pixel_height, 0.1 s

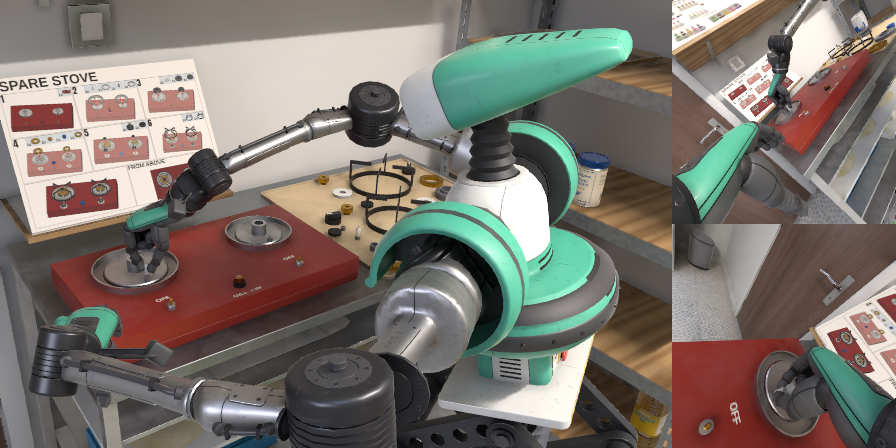R -307 627 1062, -7 100 1, -99 -7 16, 0, tips 15 38 124, 16 56 125, 7 45 63, -10 43 56, -21 42 51. L -283 608 762, -6 92 39, 13 39 -91, 90, tips 15 6 125, 21 -99 126, 4 -99 125, -12 -100 122, -28 -99 104. Base. Camera 729, 2 44 90, 100 -5 0

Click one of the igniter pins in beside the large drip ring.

R146268094500500500501t500514495i502486494m500500501r500500500l500500500 L107362121500500500500t500500500i500500500m500500500r500500500l500499500 B500500500
